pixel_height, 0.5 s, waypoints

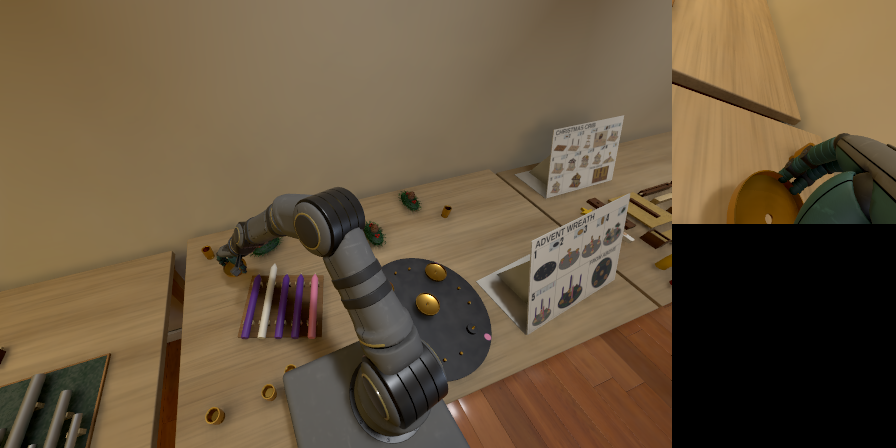R -311 672 431, 0 100 0, -92 0 38, 61, tips 13 3 105, 18 77 106, 3 77 105. Base. Head -22 48. Camera 765, 0 74 67, 100 0 0

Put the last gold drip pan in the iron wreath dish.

R233265093500500500485t500515500i500494501m500492500 B473481442
